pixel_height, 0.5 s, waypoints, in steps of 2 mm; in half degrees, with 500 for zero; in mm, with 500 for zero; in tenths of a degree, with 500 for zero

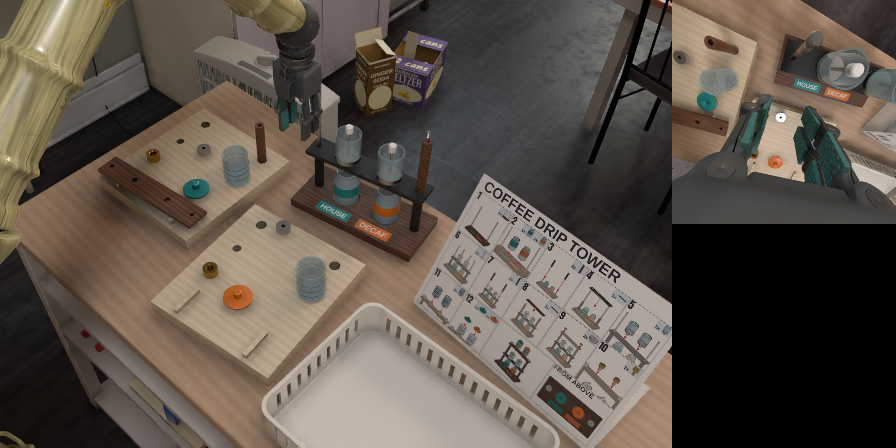R -59 962 1135, 1 100 -1, 83 -1 -56, 41. Base. Camera 2089, 1 75 67, 100 -2 0

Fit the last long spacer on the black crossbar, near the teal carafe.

R257113518500502501500 B500500500
